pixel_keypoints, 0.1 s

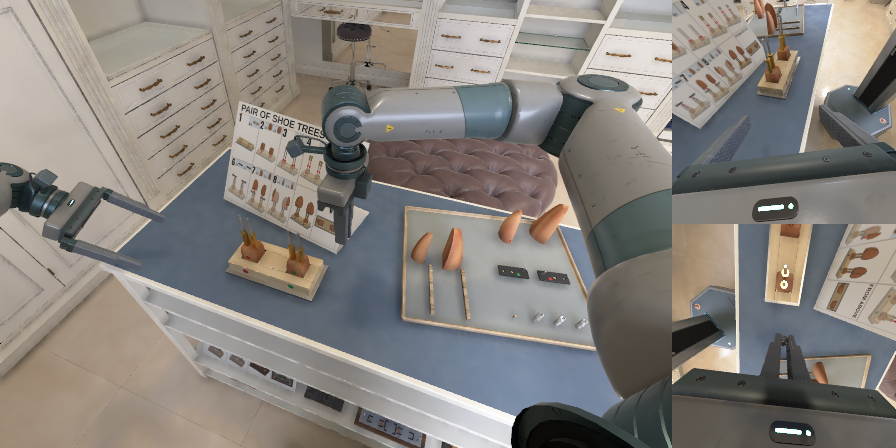R 15 22 652, 0 69 72, 37 -67 64, 11. L -426 34 721, 78 42 46, 2 72 -69, 128. Base. Head -19 46. Camera 679, 0 -69 -72

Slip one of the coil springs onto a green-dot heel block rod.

R476430492477505499481495489 L252487500 B500500500
